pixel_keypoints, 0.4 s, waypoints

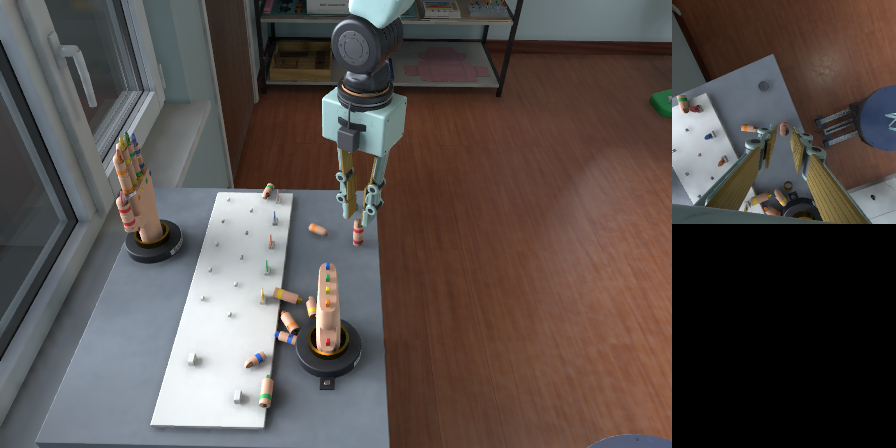R 45 -30 1030, -1 74 67, 85 36 -38, 29. Base. Camera 1544, 1 -74 -67

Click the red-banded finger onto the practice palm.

R524425525512491522531503524
